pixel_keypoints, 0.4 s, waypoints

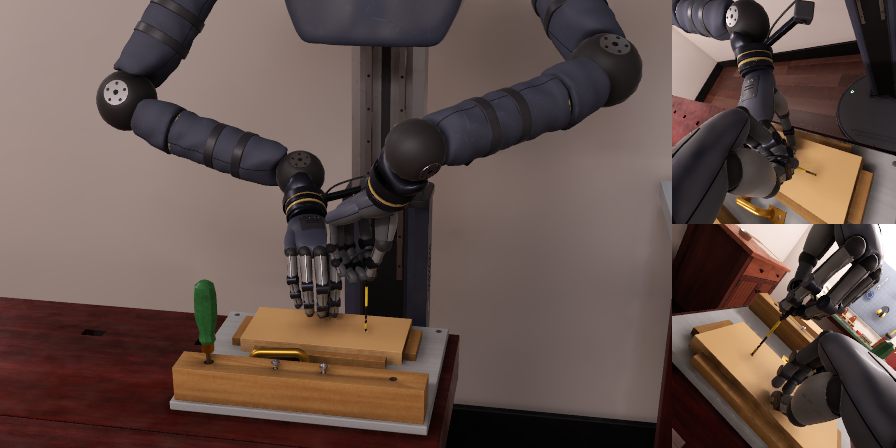R -10 116 1420, 7 100 -3, 13 -4 -99, 2, tips 15 38 124, 21 55 125, 4 55 125, -12 56 122, -27 58 110. L 44 62 1354, 1 93 36, 61 28 -74, 0, tips 14 -45 122, 22 -48 125, 5 -48 123, -12 -47 122, -28 -49 110. Base. Camera 652, -1 -93 -36

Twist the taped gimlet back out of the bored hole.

R484502503489628509492631497t499484503i500500500m500499500r500500500l500501500 L526438505534566510519565500t507466478i496522488m500508495r500500500l500500500 B500500500
